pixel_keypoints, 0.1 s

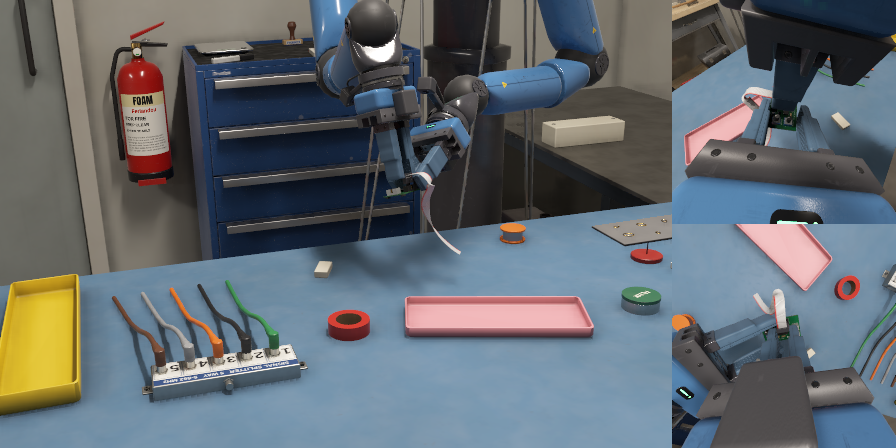R 97 -80 1240, 20 98 6, -68 18 -71, 17. L 114 -66 1259, -47 66 -58, -71 11 70, 39. Camera 525, -3 -94 -34

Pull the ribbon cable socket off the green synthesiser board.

R545299499565415494557418504 L604368500567439490577437511
